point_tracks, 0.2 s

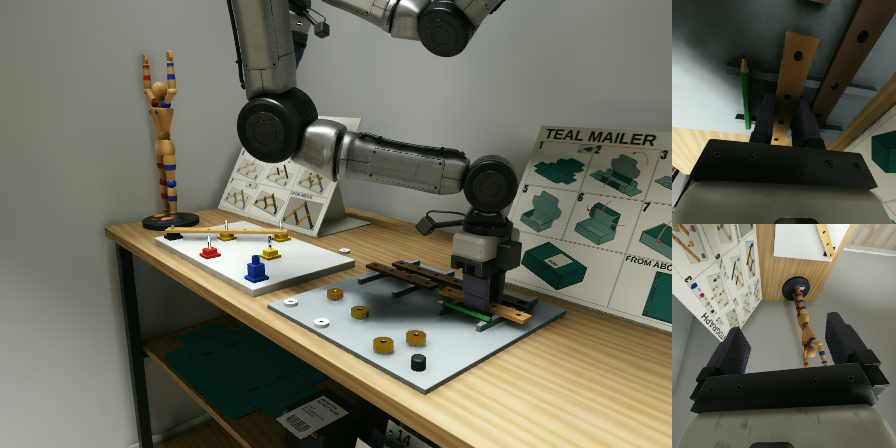R -128 -359 1139, -34 86 37, -50 16 -85, 94. L 219 109 779, 1 97 25, 76 -17 62, 23. Camera 336, -1 -97 -25
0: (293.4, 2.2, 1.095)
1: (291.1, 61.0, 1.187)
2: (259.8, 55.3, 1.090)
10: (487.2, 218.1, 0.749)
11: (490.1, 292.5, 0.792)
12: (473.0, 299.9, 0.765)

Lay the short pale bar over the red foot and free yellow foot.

0: (293.4, 2.1, 1.095)
1: (291.0, 61.0, 1.187)
2: (259.7, 55.3, 1.090)
10: (487.2, 210.5, 0.746)
11: (485.8, 287.5, 0.783)
12: (477.8, 290.8, 0.770)
